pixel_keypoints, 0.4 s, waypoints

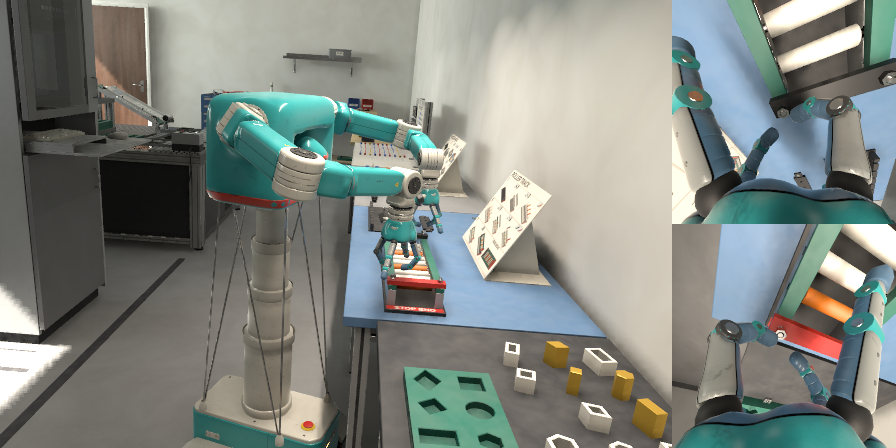R 147 109 1318, -5 96 27, 92 15 -37, 23, tips 0 -18 111, 92 0 112, 0 18 111, -96 0 108. L 279 7 1710, -5 96 27, -93 5 -37, 22, tips 0 18 111, 96 0 109, 0 -18 111, -96 0 108. Base. Camera 559, 6 -96 -27

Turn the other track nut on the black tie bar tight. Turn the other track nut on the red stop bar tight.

R560510506546576507566582506t500500500i503500497m500499500r500500500 L590459503578514502593512505t500499500i499500500m500501500r500500500 B500500500
